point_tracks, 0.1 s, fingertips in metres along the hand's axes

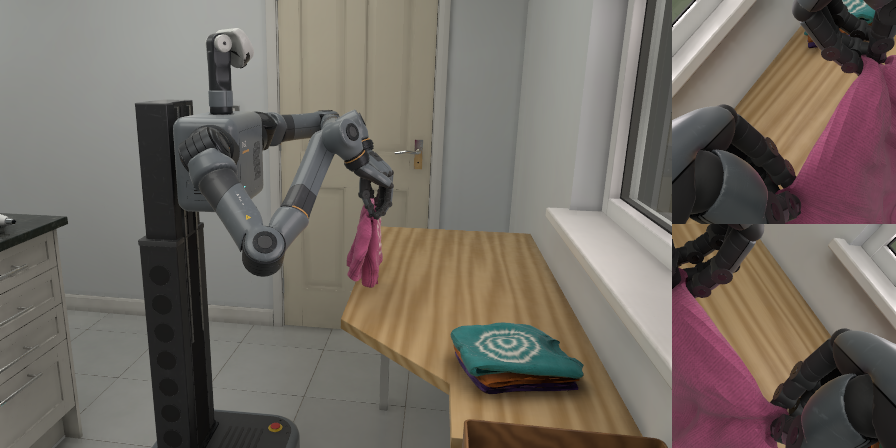R 95 -31 1484, -8 97 24, 96 1 28, 0, tips 16 46 121, 25 59 126, 6 52 123, -13 49 121. L 107 -72 1631, -9 95 30, -85 -23 48, 0, tips 18 -44 121, 25 -59 126, 6 -59 125, -13 -50 121. Base. Camera 614, 0 -97 -26
0: (376.2, 165.3, 1.456)
1: (368.0, 211.1, 1.481)
2: (375.3, 211.3, 1.487)
3 thumb: (0.016, 0.046, 0.121)
4 index: (0.025, 0.059, 0.126)
5 middle: (0.006, 0.052, 0.123)
6 ring: (-0.013, 0.049, 0.121)
10: (377.4, 156.3, 1.596)
11: (369.6, 197.0, 1.636)
12: (375.8, 198.5, 1.627)
13 thumb: (0.018, -0.044, 0.121)
14 index: (0.025, -0.059, 0.126)
15 middle: (0.006, -0.059, 0.125)
16 ring: (-0.013, -0.050, 0.121)
base: (0.000, 0.000, 0.000)

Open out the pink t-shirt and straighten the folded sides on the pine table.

0: (376.2, 169.8, 1.459)
1: (368.0, 215.4, 1.484)
2: (375.2, 215.6, 1.490)
3 thumb: (0.022, 0.075, 0.103)
4 index: (0.023, 0.032, 0.113)
5 middle: (0.006, 0.044, 0.119)
6 ring: (-0.013, 0.050, 0.121)
10: (377.5, 160.6, 1.598)
11: (369.5, 201.1, 1.639)
12: (375.6, 202.6, 1.629)
13 thumb: (0.023, -0.075, 0.103)
14 index: (0.023, -0.032, 0.113)
15 middle: (0.006, -0.045, 0.119)
16 ring: (-0.013, -0.051, 0.121)
